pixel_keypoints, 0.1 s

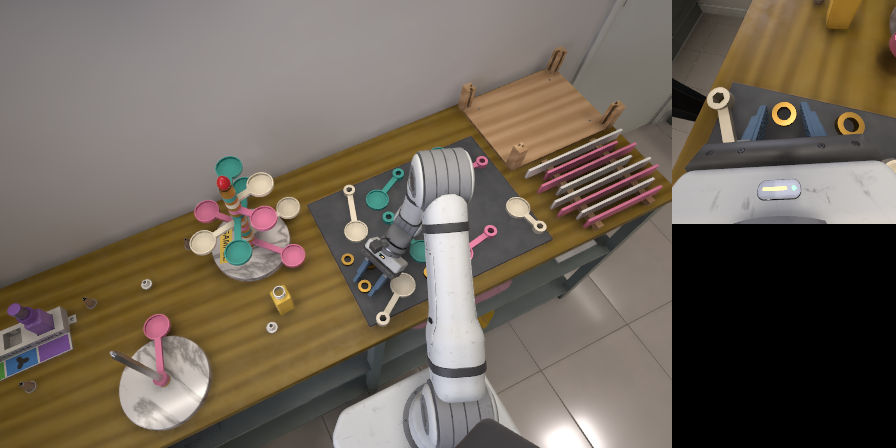R 77 161 1242, -48 78 40, -69 -62 38, 46. Base. Camera 1193, -5 -48 -87

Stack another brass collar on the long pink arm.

R552538500535599503521580497
